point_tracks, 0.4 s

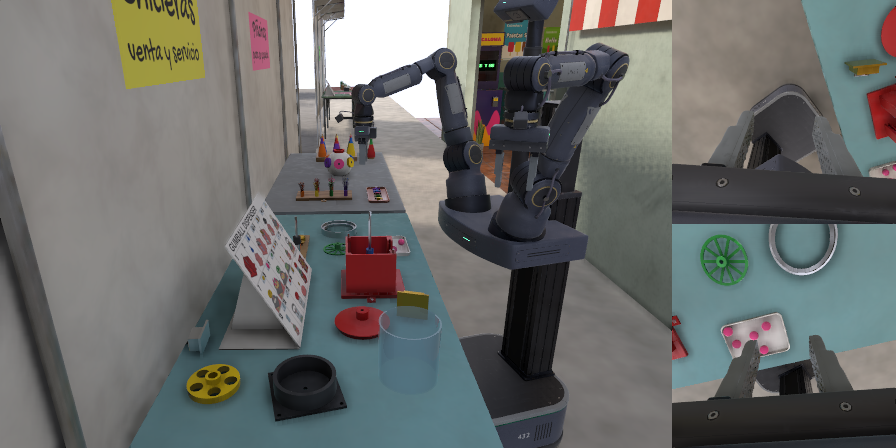R 97 -229 1625, 2 94 34, 18 -34 92, 45. L 384 -89 986, 2 94 34, -89 -14 44, 53. Base. Camera 641, -2 -94 -34
0: (362.6, 124.4, 1.584)
1: (361.2, 160.5, 1.595)
2: (363.5, 156.7, 1.655)
10: (519.4, 125.6, 0.945)
11: (495.1, 180.2, 1.002)
12: (531.0, 183.7, 0.970)
base: (0.000, 0.000, 0.000)

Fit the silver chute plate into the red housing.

0: (362.6, 124.4, 1.583)
1: (361.3, 160.5, 1.595)
2: (363.5, 156.7, 1.654)
10: (519.6, 125.8, 0.945)
11: (495.2, 180.4, 1.001)
12: (531.1, 183.9, 0.969)
base: (0.006, 0.051, -0.091)
